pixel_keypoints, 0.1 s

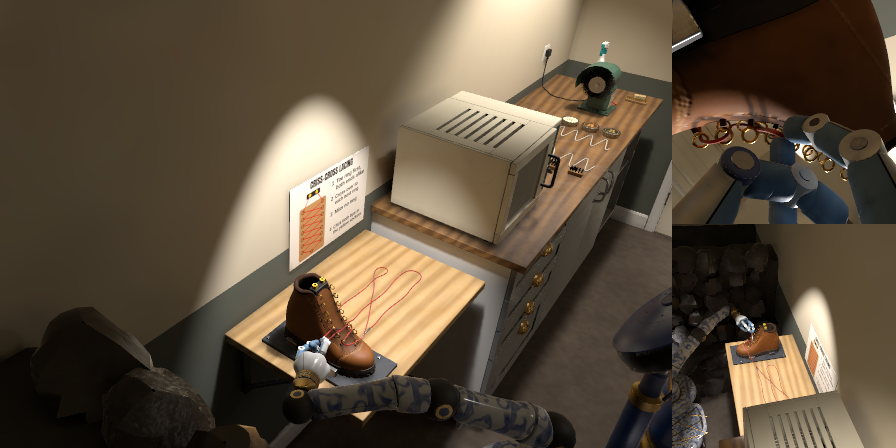R -43 318 1561, 16 -37 91, -42 -87 -27, 14, tips 0 27 99, 8 4 146, -8 4 146. Base. Camera 2038, 5 -84 -54

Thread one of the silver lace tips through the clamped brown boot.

R474721502484686501481673503t500500500i497499499m503500499 B500500500
